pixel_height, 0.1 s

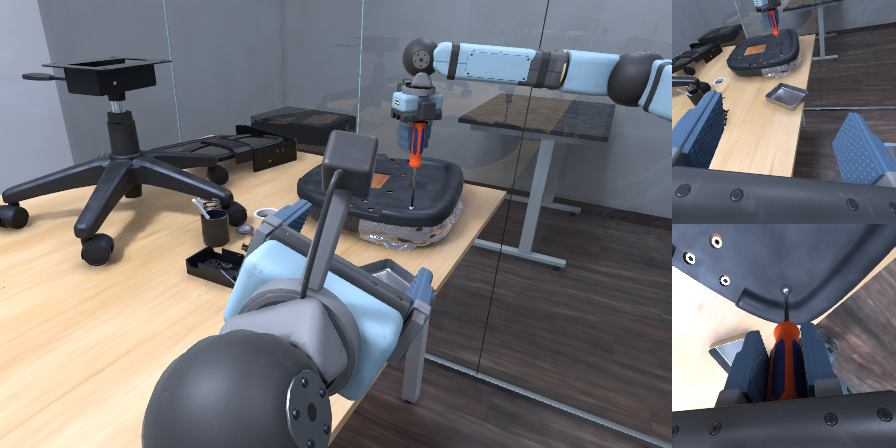R 175 261 1000, 0 100 2, 93 -1 37, 29. L 16 172 308, 31 7 95, 87 38 -31, 94. Camera 492, 1 42 91, 100 -2 0

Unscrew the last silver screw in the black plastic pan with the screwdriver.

R412140233500501501491 L351259319
